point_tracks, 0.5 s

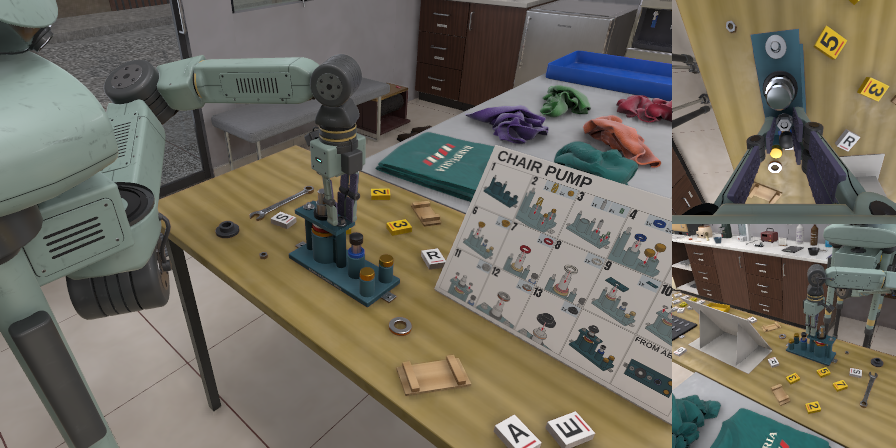R 7 -22 885, 3 84 54, 78 -36 51, 21. Base. Camera 598, -2 -84 -54
0: (337.3, 152.3, 0.819)
1: (330.1, 215.3, 0.874)
2: (347.4, 207.6, 0.895)
base: (0.000, 0.000, 0.000)

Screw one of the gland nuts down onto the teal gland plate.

0: (337.6, 152.3, 0.820)
1: (330.3, 211.6, 0.885)
2: (347.7, 211.6, 0.884)
